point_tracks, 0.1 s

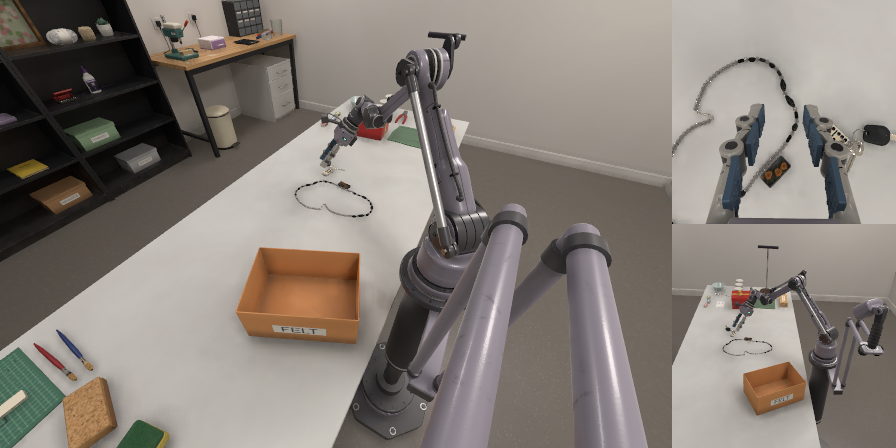R -42 -242 991, -58 61 54, -6 -69 72, 40. Camera 640, 0 -71 -70
0: (342.7, 132.8, 0.926)
1: (323.9, 162.5, 0.970)
2: (323.5, 154.3, 1.013)

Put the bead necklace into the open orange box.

0: (339.5, 137.3, 0.941)
1: (321.5, 166.7, 0.984)
2: (321.0, 158.4, 1.027)
